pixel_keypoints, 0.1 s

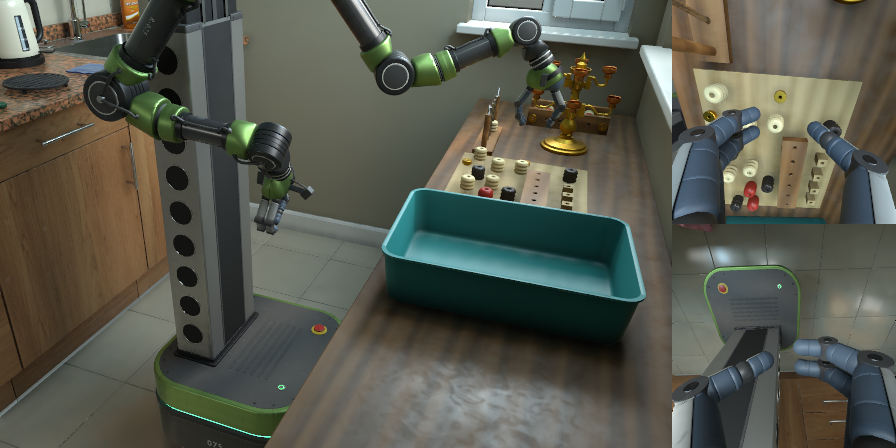R -145 8 1347, -15 86 49, -29 43 -85, 19, tips 0 -19 130, 12 18 131, -12 17 130. L 538 -278 1594, -3 88 46, 93 20 -31, 52, tips 0 35 145, 12 -34 147, -12 -34 147. Base. Camera 1376, 3 -89 -46

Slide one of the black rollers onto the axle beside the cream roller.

R441433500440497502431510498t500500500i500500499m500500500 L725297474732369472700361477t500501500i500500500m500500500 B500500500
